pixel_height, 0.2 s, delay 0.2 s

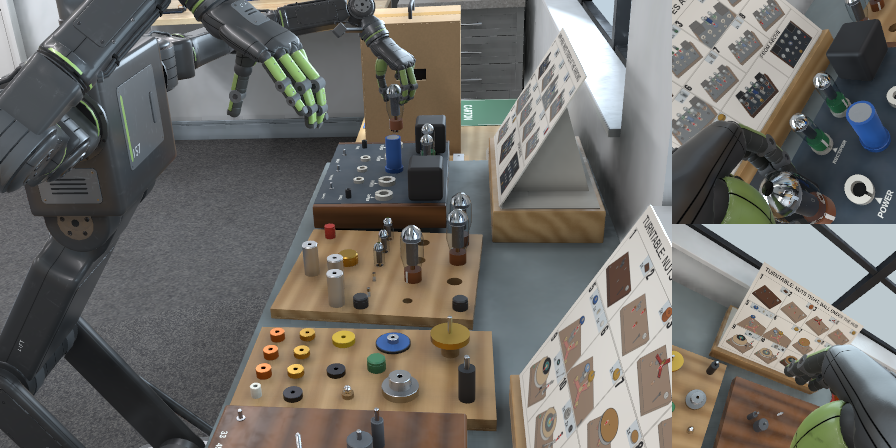R -94 282 941, -1 100 0, 92 0 -40, 96, tips 15 -12 123, 21 106 124, 4 106 125, -13 107 122, -28 104 102. L 102 537 1830, 0 100 -1, -76 1 66, 33, tips 15 -22 124, 24 -70 125, 6 -69 125, -10 -43 56, -22 -41 51. Base. Camera 735, -3 42 91, 100 7 0

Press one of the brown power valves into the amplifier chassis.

R275110453 L393105168501499501486t502471492i498515496m499514495r500500500l500500500 B500500500
